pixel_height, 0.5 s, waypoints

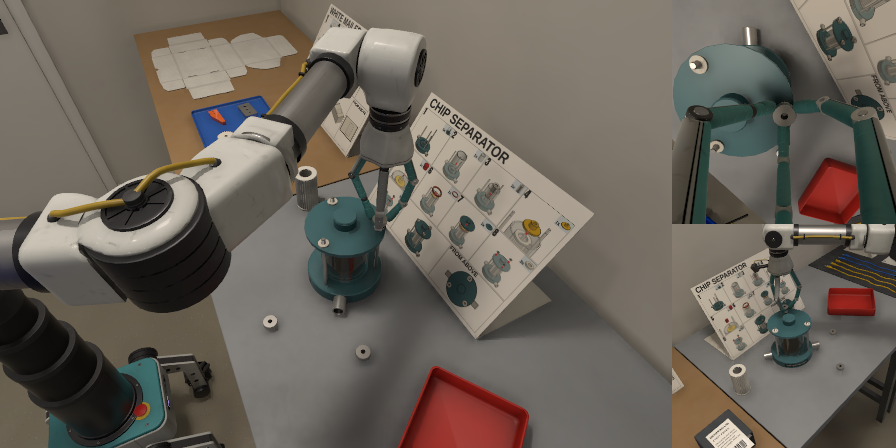R 73 532 527, 0 100 0, 78 0 -62, 22, tips 0 -17 199, 15 9 199, -16 9 199. Base. Camera 705, -1 72 70, 100 1 0

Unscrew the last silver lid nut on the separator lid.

R379218174500341500485t500519493i479487491m522489491 B500500500
